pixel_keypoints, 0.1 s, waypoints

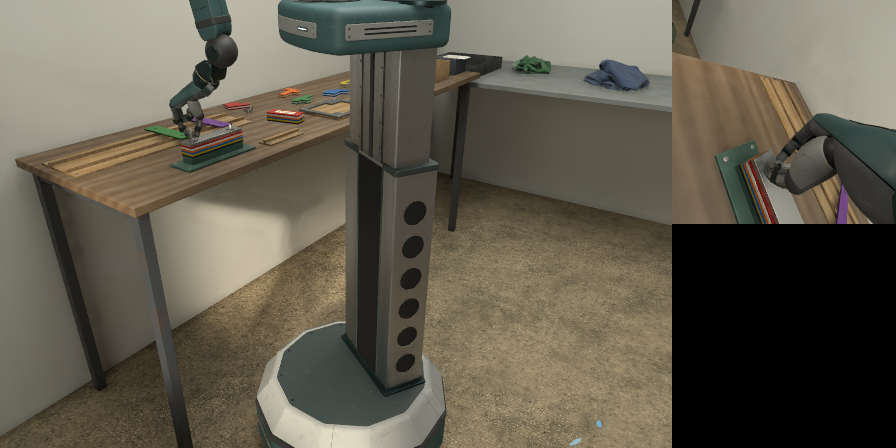R -375 -238 1342, 3 81 58, -98 -10 19, 5, tips 16 32 124, 16 60 125, 7 45 65. Base. Camera 1325, -1 -89 -45

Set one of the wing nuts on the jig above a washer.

R346296501359363501352362500t500504499i500496499m500500500 B500500500
